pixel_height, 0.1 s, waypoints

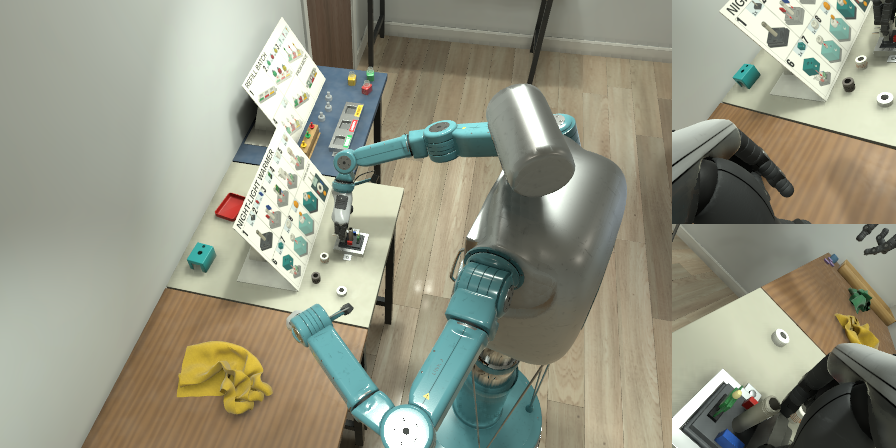R -52 1360 1086, -3 100 0, -25 -1 -97, 14, tips 15 25 124, 15 65 125, 7 44 63. L -122 1223 653, 23 97 -3, 69 -19 -70, 14, tips 15 -27 125, 15 -67 125, 6 -43 74. Base. Camera 1419, -4 77 63, 100 6 0

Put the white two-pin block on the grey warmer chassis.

R343231057500500499487t501515496i502485496m500500500 L312339196t500500500i499499500m500500500 B500499500
